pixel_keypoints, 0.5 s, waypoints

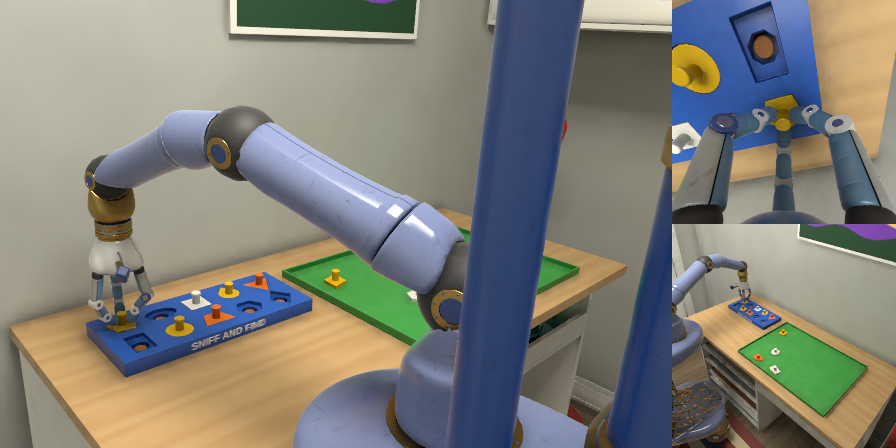R -382 160 1039, -4 94 33, -100 -6 5, 16, tips 0 -17 146, 13 7 146, -14 8 146. Base. Camera 553, 5 -95 -32

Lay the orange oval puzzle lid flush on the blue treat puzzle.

R299514495321610495285607496t500486500i513508500m488507500 B500500500
